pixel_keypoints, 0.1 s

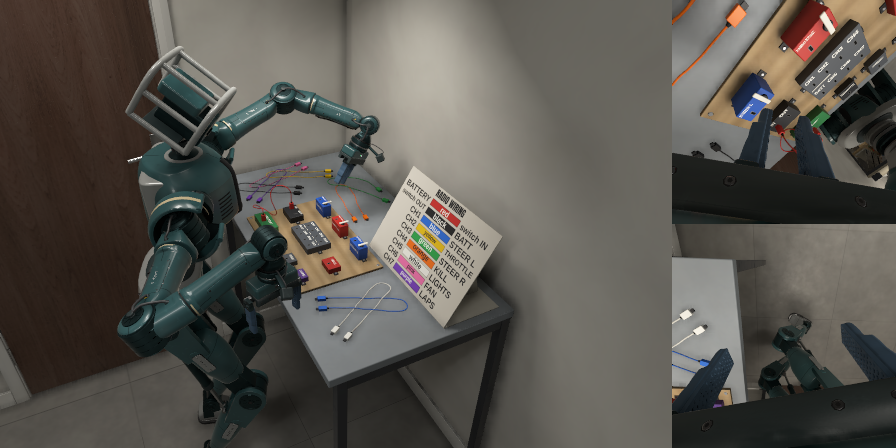R -140 210 1284, 0 82 57, -76 37 -54, 110. L 15 -150 1885, -46 84 29, -47 4 -88, 25. Base. Camera 1109, -1 -82 -57

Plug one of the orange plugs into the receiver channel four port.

R435575500 L522384508508433502510432504 B500500500
